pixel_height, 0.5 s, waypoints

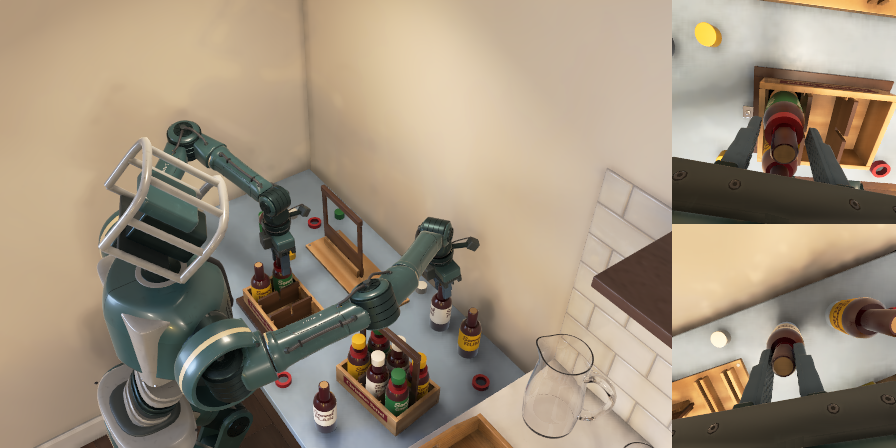R 241 1307 1238, 16 98 8, 44 0 -90, 24. L -167 1312 1343, 0 100 0, 44 0 -90, 51. Base. Camera 1440, -1 66 75, 100 2 0

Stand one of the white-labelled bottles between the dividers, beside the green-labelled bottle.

R437281156500501501490 L280261133500500500502 B499501500
